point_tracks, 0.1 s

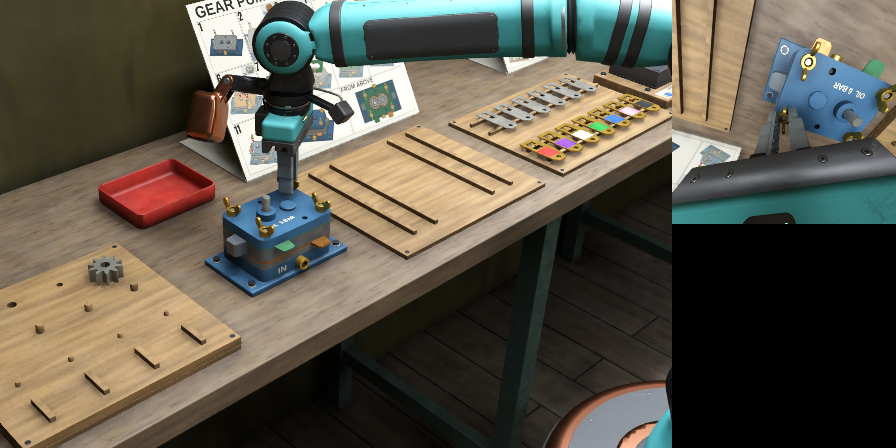R -70 -62 1428, -2 85 53, -22 51 -83, 14. Camera 795, 3 -85 -53
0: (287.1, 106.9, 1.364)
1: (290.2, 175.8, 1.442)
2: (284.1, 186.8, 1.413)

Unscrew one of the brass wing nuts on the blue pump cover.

0: (287.2, 105.3, 1.363)
1: (283.3, 170.4, 1.450)
2: (290.1, 189.6, 1.402)
